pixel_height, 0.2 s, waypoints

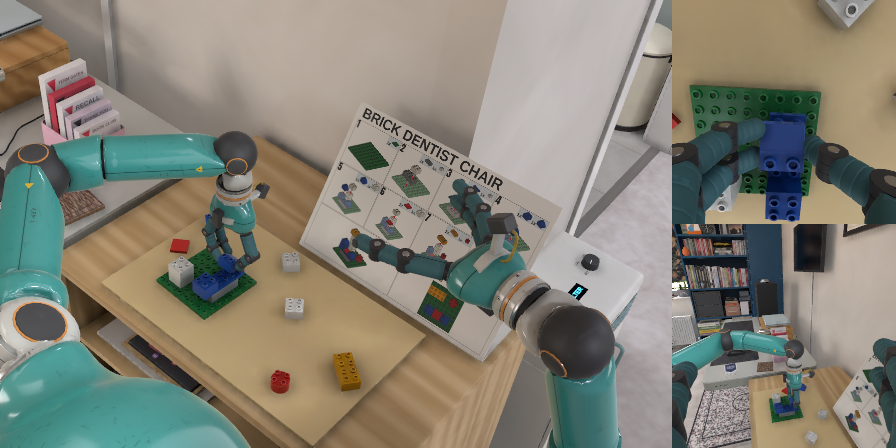R 153 638 729, -61 7 79, 79 -3 61, 126, tips 0 -75 146, 12 74 147, -12 74 147. L -85 1069 1083, -1 100 0, 75 1 -66, 25, tips 0 20 144, 12 -22 146, -12 -22 146. Base. Camera 1140, 6 67 74, 100 -9 0

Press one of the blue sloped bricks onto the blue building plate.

R415219502t500500500 L232259069504502499485t500474488i500523492m500521492 B500500500
